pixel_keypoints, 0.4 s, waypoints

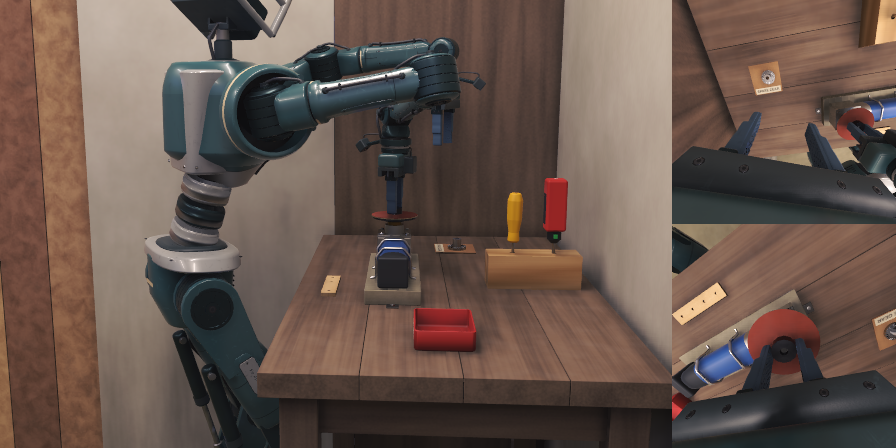R 131 -39 1836, 0 98 19, 35 -18 92, 33. L 257 -204 1983, 1 98 18, -45 16 -88, 62. Base. Camera 448, 0 -98 -18

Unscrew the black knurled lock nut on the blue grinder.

R558392500557474502558470498 L606297500599375500611371500 B499500500
